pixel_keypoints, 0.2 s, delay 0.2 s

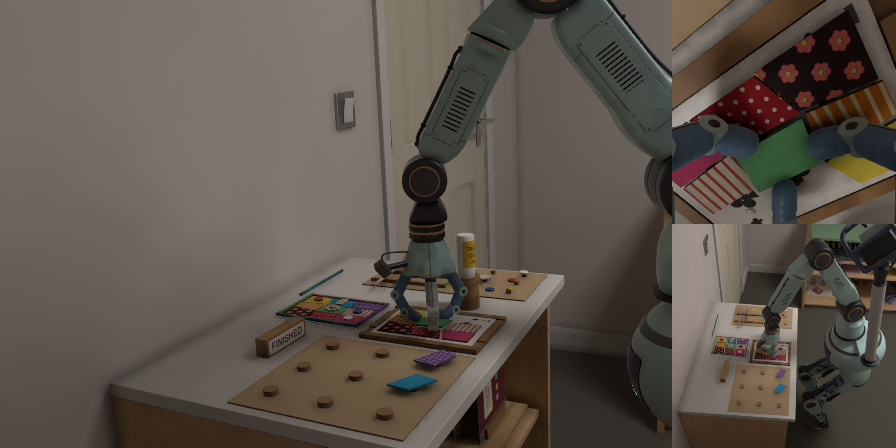R 162 169 1221, 7 97 22, 5 -22 97, 37, tips 0 -27 132, 23 13 132, -23 13 132. Base. Camera 1253, -7 -97 -22

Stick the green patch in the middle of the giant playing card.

R590545500595657497592637503t500495500i504502500m496502500 B500500500
